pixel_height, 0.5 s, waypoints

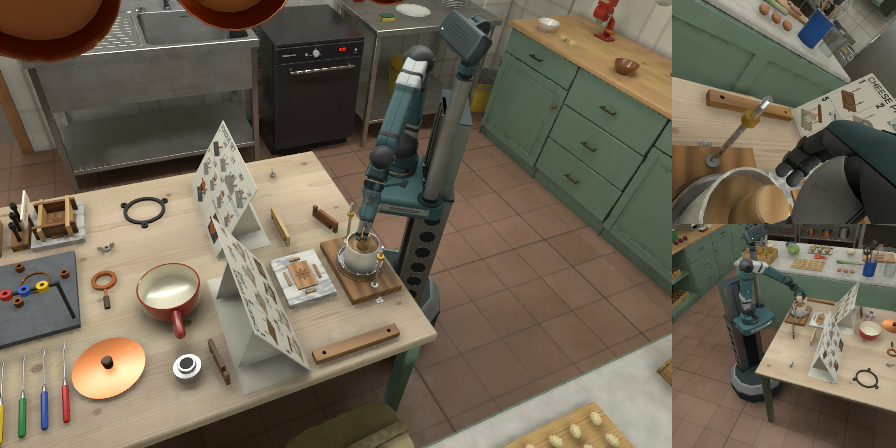R 183 1021 1077, 0 100 0, -36 0 -93, 50, tips 15 14 124, 21 79 125, 4 79 125. Base. Camera 1201, 6 68 73, 100 -8 0

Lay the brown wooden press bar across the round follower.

R367238208501486506504t500498500i500502500m500502500 B500500500
